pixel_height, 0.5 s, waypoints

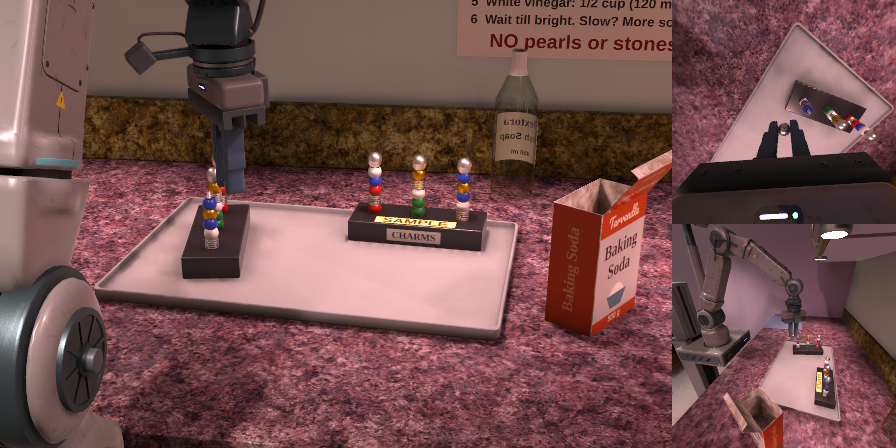R -121 365 1006, 1 100 0, -45 0 89, 16. Base. Camera 494, 0 39 92, 100 1 0

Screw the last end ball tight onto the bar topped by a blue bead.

R204160140499456500494 B500500500
